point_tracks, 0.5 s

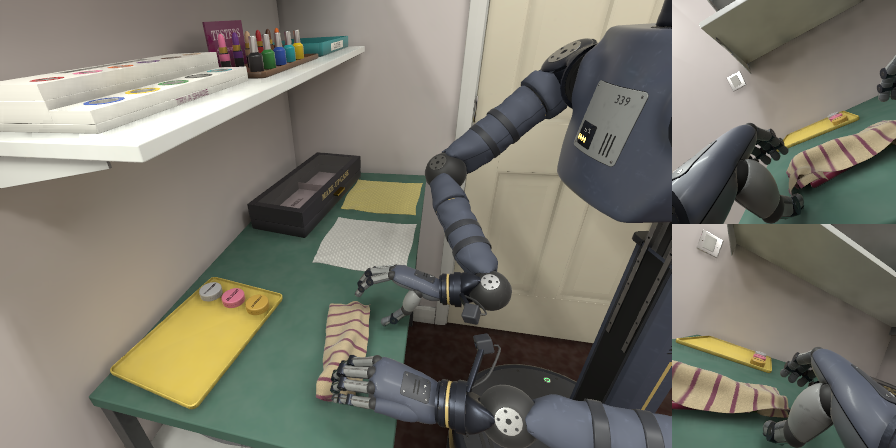R 77 166 728, -68 61 40, -65 -76 6, 62, tips 15 8 124, 21 85 125, 4 85 125, -12 86 121, -27 86 110. L 37 262 582, -56 45 69, 76 60 22, 56, tips 15 -12 124, 21 -82 125, 4 -82 125, -13 -83 121, -28 -85 109. Base. Camera 1021, -6 -86 -50
0: (418.8, 271.4, 0.681)
1: (386.3, 320.0, 0.726)
2: (360.0, 288.9, 0.731)
3: (0.015, 0.008, 0.124)
4: (0.021, 0.085, 0.125)
5: (0.004, 0.085, 0.125)
6: (-0.012, 0.086, 0.121)
7: (-0.027, 0.086, 0.110)
10: (409.9, 371.9, 0.499)
11: (375.1, 395.5, 0.591)
12: (340.3, 372.1, 0.574)
13: (0.015, -0.012, 0.124)
14: (0.021, -0.082, 0.125)
15: (0.004, -0.082, 0.125)
16: (-0.013, -0.083, 0.121)
17: (-0.028, -0.085, 0.109)
base: (0.000, 0.000, 0.000)

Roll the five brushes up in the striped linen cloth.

0: (415.8, 273.2, 0.682)
1: (384.5, 323.3, 0.724)
2: (356.7, 293.6, 0.724)
4: (0.021, 0.086, 0.125)
7: (-0.027, 0.089, 0.109)
10: (405.5, 372.7, 0.501)
11: (371.4, 396.1, 0.593)
12: (336.7, 372.9, 0.576)
13: (0.015, -0.011, 0.124)
